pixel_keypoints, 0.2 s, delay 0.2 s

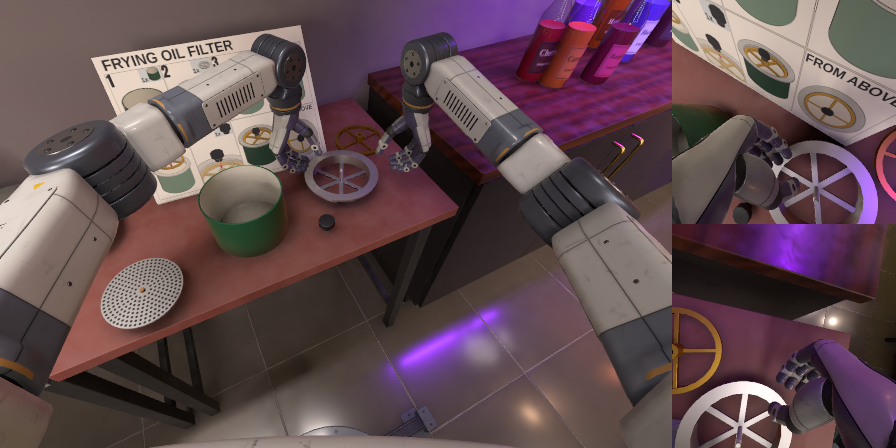R 117 -158 704, -62 48 63, 79 36 50, 24, tips 15 27 124, 21 67 125, 4 66 125, -12 67 122, -28 69 109. L -59 -156 705, 62 46 64, 79 -37 -49, 24, tips 15 -28 125, 21 -67 125, 4 -66 125, -12 -67 122, -28 -69 109. Base. Head 0 51. Camera 531, 0 -62 -78

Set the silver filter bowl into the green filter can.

R585342510536388510550402509t500500500i500500500r500501500l500501500 L427343507473390509461402504t500500500i500500500m500500500l500500500 B500500500
